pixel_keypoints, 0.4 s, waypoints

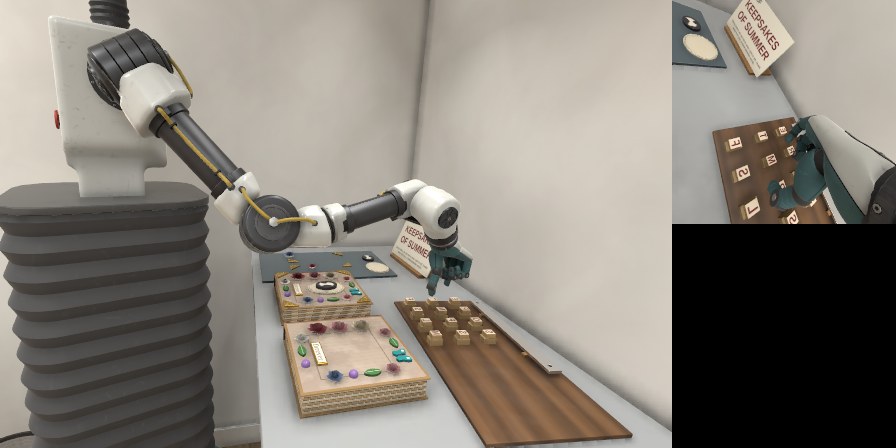R 236 145 804, -6 97 23, 66 -14 74, 42, tips 15 8 117, 15 85 118, 7 43 74, -10 40 66, -21 39 60. Base. Camera 398, 5 -97 -23

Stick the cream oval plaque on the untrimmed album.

R587494656571561666593558634t500500500m500501500r500500500l500500499 B500500500
